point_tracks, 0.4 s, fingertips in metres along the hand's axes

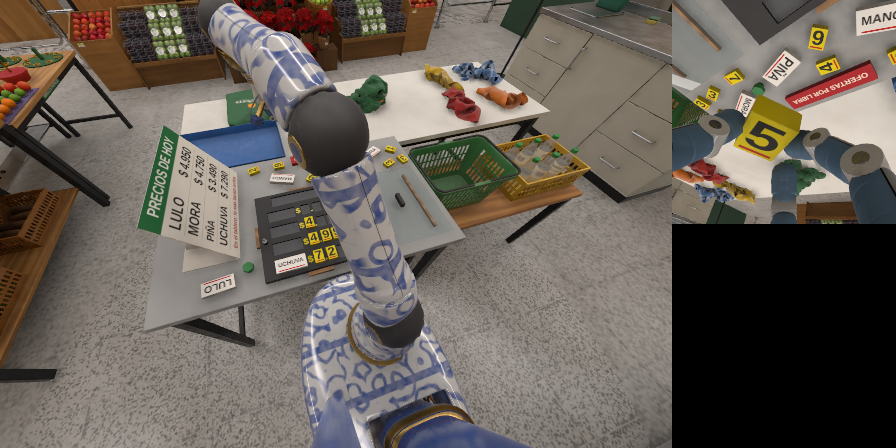R -119 -287 617, 30 23 92, -66 -64 38, 28, tips 0 -37 146, 6 5 146, -19 11 147. Base. Camera 670, 0 -55 -84
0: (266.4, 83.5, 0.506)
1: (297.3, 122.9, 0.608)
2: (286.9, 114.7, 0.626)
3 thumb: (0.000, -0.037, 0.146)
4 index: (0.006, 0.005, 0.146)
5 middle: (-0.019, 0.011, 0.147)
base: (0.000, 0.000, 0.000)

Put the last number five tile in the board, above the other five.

0: (266.2, 83.6, 0.506)
1: (295.5, 121.6, 0.611)
2: (288.3, 115.9, 0.623)
3 thumb: (0.000, -0.030, 0.145)
4 index: (0.003, -0.002, 0.144)
base: (0.003, -0.075, 0.002)
